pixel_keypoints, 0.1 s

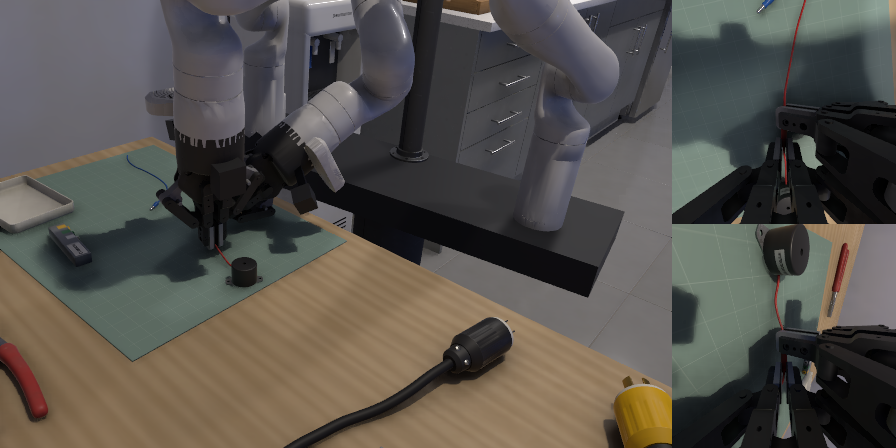R -160 -11 778, -75 65 -15, -31 -54 -79, 4. L -152 5 739, -11 78 62, 81 -29 51, 4. Camera 418, 7 -87 -49

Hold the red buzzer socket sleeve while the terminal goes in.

R446399499378490499371478503 L375381498384503496370510499
